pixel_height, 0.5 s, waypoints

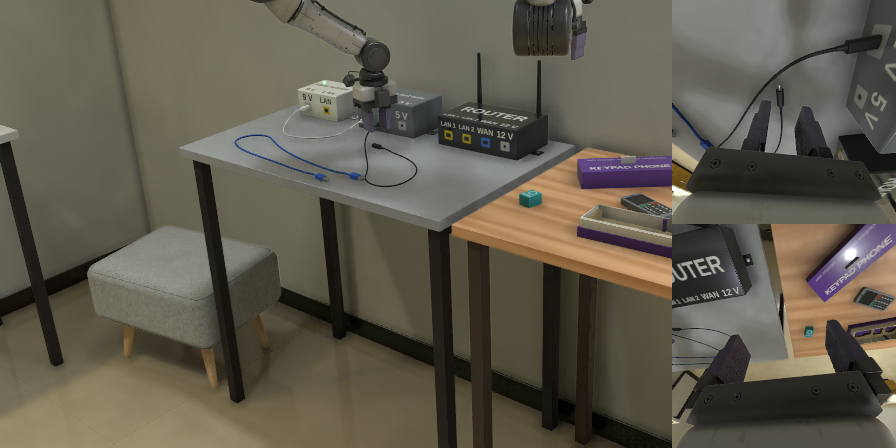R 420 473 1878, 0 100 0, 73 0 -68, 94. L 42 680 2116, 0 100 0, 90 0 44, 33. Base. Camera 741, -3 40 91, 100 8 0

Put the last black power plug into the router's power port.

R554049268 L377126059500475500500 B500500500
